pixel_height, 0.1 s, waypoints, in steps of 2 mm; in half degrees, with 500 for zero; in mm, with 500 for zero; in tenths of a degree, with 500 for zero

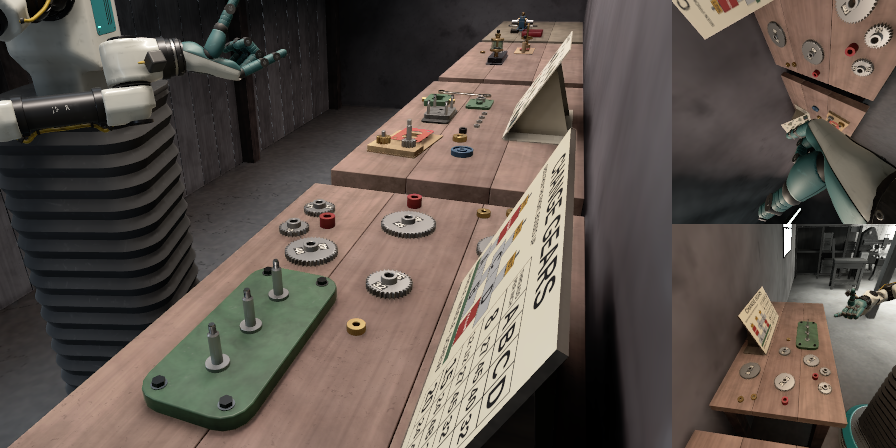R -134 97 964, 70 -60 39, 59 79 18, 72, tips 15 -12 123, 16 105 124, 6 43 75, -10 40 66, -21 39 59. Base. Camera 1354, -1 44 90, 100 3 0

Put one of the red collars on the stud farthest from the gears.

R270051616607523532499t500500500i500500500m500500500r500499500l501499500 B499501500
